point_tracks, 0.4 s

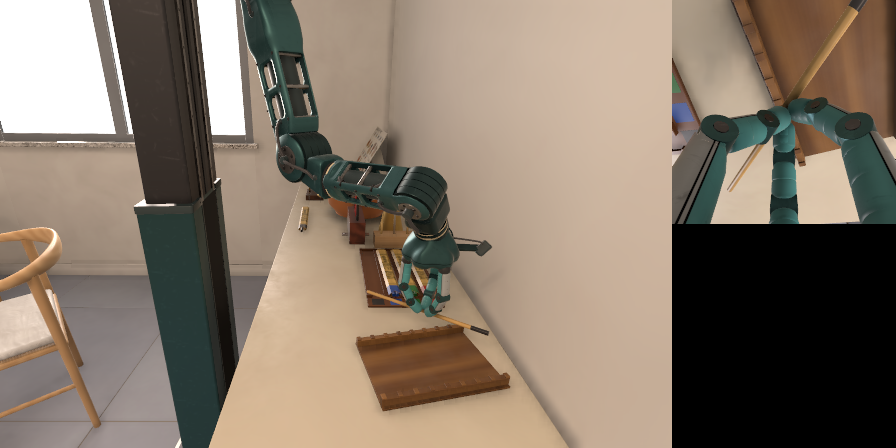R 168 152 666, 0 94 34, -58 28 -76, 2, tips 0 -3 151, 11 6 155, -11 6 155. Base. Camera 460, 1 -94 -35
0: (429.9, 245.0, 0.626)
1: (426.4, 300.9, 0.675)
2: (421.8, 306.3, 0.658)
3: (0.000, -0.003, 0.151)
4: (0.011, 0.006, 0.155)
5: (-0.011, 0.006, 0.155)
base: (0.000, 0.000, 0.000)

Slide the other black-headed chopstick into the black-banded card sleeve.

0: (420.3, 230.4, 0.656)
1: (422.3, 286.9, 0.697)
2: (423.5, 291.6, 0.678)
3: (0.000, 0.010, 0.143)
4: (0.002, 0.001, 0.150)
5: (-0.001, 0.000, 0.149)
base: (0.000, 0.000, -0.001)
